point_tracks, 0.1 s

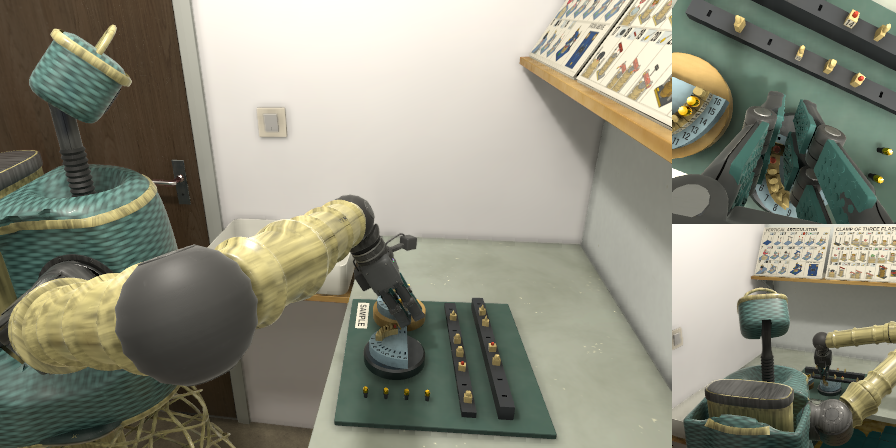R 140 171 949, 50 78 37, 3 41 -91, 12. Base. Camera 646, -4 -91 -40
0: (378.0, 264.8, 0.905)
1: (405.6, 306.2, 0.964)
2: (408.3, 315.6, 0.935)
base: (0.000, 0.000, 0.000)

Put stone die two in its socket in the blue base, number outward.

0: (377.1, 267.9, 0.907)
1: (405.4, 310.6, 0.961)
2: (407.1, 316.6, 0.943)
